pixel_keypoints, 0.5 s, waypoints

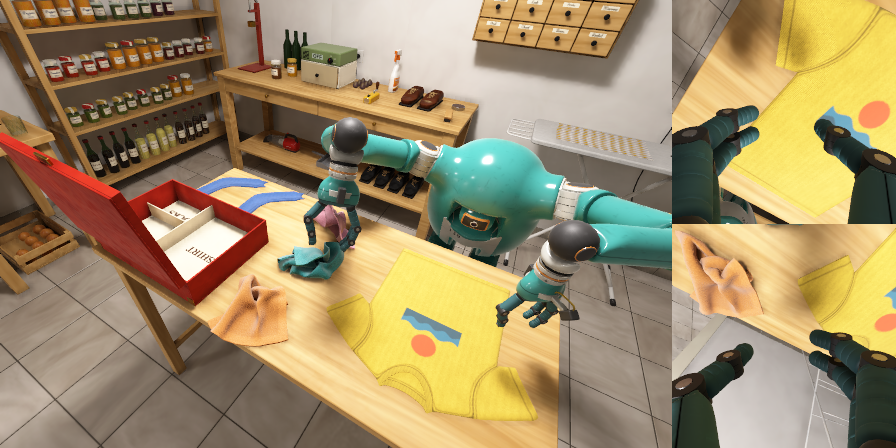R -14 38 717, -18 93 31, 98 14 15, 54, tips 0 -39 146, 12 32 147, -12 32 147. L 402 210 697, -4 77 63, -99 6 -14, 53, tips 0 38 146, 12 -32 147, -12 -32 147. Base. Camera 714, 5 -78 -63

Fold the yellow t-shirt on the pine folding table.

R513486482494560491518556507t500512498i500492499m500492499 L698613468662672462684657481t500493499i500501500m500501500 B500500500
